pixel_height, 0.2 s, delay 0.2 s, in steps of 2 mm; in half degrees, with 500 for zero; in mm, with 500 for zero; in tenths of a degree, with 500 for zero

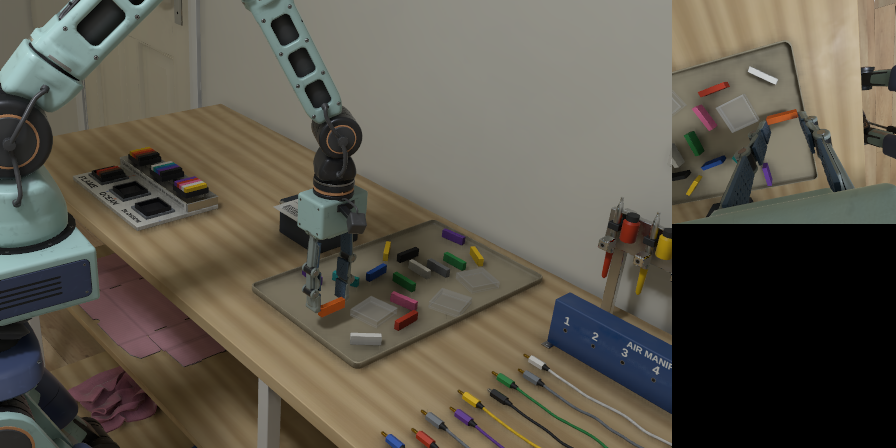R 27 706 1150, 1 100 0, -75 1 -66, 49. Base. Camera 1533, 3 45 89, 100 -6 0

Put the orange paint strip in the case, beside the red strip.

R301252436500500500495
